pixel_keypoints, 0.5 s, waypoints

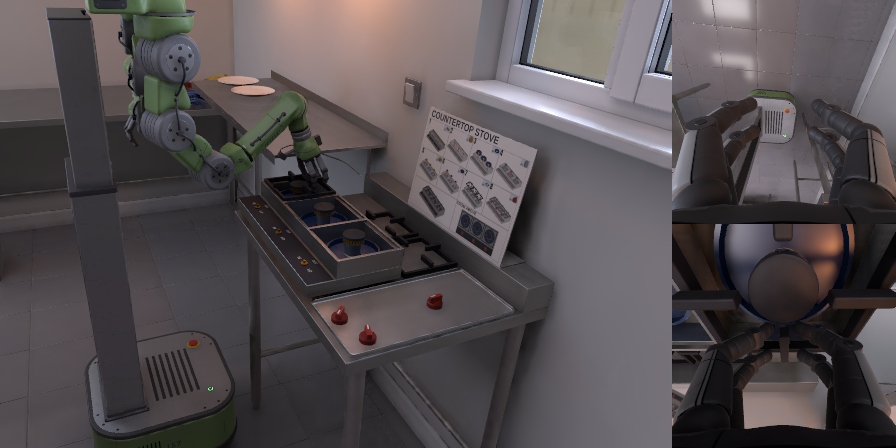R -62 -140 1710, 26 80 54, -45 -40 80, 20, tips 18 -18 147, 18 18 146, -18 23 147, -18 -23 147. L -684 -301 1959, -5 90 43, 87 -17 46, 60, tips 18 38 147, 18 -38 146, -18 -38 146, -18 38 146. Base. Camera 728, 5 -90 -43

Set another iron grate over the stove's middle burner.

R480362510495416508488409512t500499500i500501501m500496500r500504499 L307325500323373501297376499t500500500i500499501m500499501r500501501 B500500500
